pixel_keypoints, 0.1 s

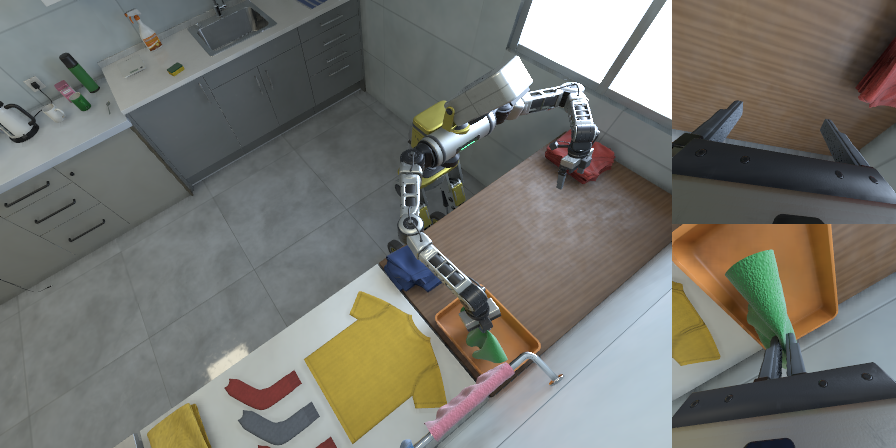R 490 342 1071, 45 62 64, 86 -49 -13, 8. L 933 -182 1294, 28 66 70, 82 -54 18, 109. Base. Camera 1345, -14 -50 -86

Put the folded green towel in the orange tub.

R639632513642659511646655513 L739394500 B500500500
